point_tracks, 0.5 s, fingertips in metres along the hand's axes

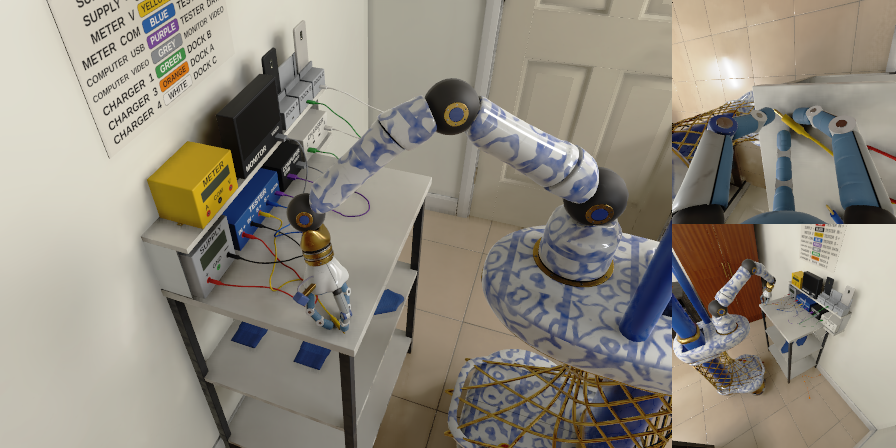R 5 201 1128, 25 89 39, -48 -23 84, 25, tips 0 -20 147, 17 10 146, -18 10 147. Base. Camera 1749, -4 -74 -67
0: (322.8, 270.6, 1.082)
1: (342.9, 324.2, 1.109)
2: (332.3, 315.9, 1.147)
3 thumb: (0.000, -0.020, 0.147)
4 index: (0.017, 0.010, 0.146)
5 middle: (-0.018, 0.010, 0.147)
base: (0.000, 0.000, 0.000)

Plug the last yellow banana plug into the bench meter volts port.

0: (323.8, 273.2, 1.084)
1: (342.7, 325.9, 1.115)
2: (333.9, 318.9, 1.147)
3 thumb: (0.000, -0.015, 0.147)
4 index: (0.014, 0.008, 0.147)
5 middle: (-0.013, 0.008, 0.147)
